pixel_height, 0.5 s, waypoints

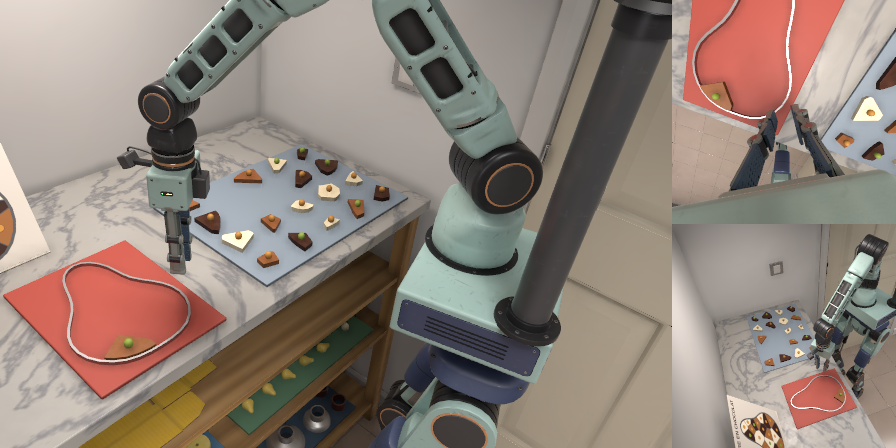R -207 617 767, 0 100 -2, 3 2 100, 27. Base. Camera 719, 5 56 82, 100 -10 0

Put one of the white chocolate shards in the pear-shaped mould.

R236216076501497500503
